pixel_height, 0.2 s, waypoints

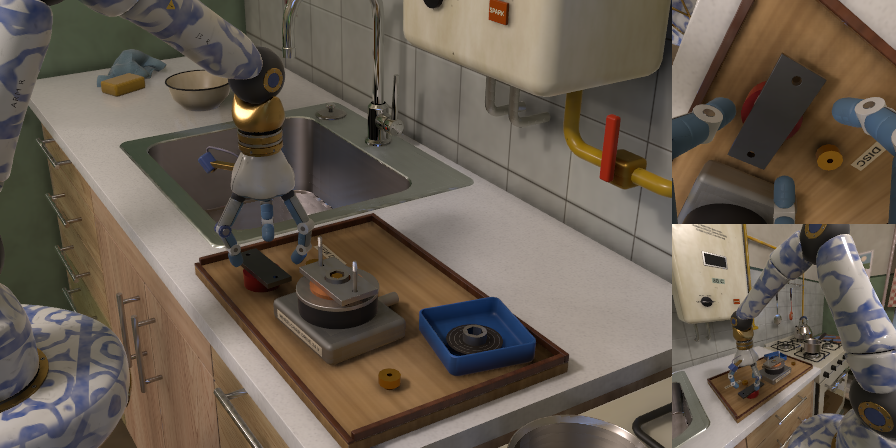R -108 592 1133, 0 100 0, 84 0 54, 78, tips 0 -47 147, 41 24 147, -41 24 146. Base. Camera 660, -1 44 90, 100 2 0

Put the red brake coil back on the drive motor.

R267249065501500500501t500500500i500500500m500500500 B500500500
